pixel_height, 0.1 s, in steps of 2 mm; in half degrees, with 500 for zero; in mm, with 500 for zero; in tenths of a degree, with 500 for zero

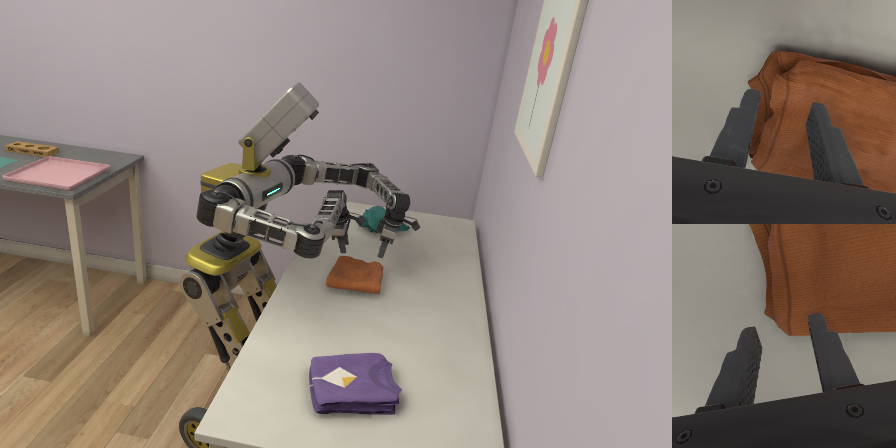R 103 875 1736, 22 95 23, -18 27 -95, 37. L 238 874 1714, -16 98 13, -21 9 -97, 36. Base. Camera 1735, 3 41 91, 100 -8 0

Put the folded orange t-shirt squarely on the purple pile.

R342247432496499502500 L381253432502499498500 B500500500
